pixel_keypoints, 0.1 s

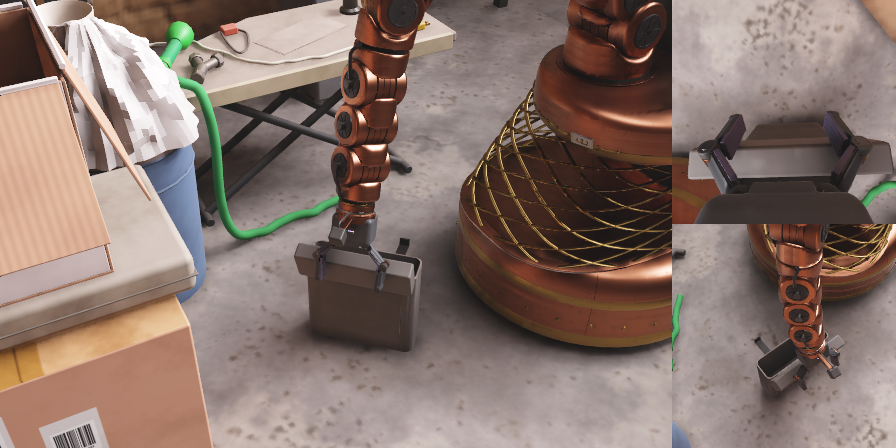R 22 108 1375, -9 94 32, -95 -17 25, 96. Camera 1165, -2 -79 -61

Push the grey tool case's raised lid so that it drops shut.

R520475503544579503483561503
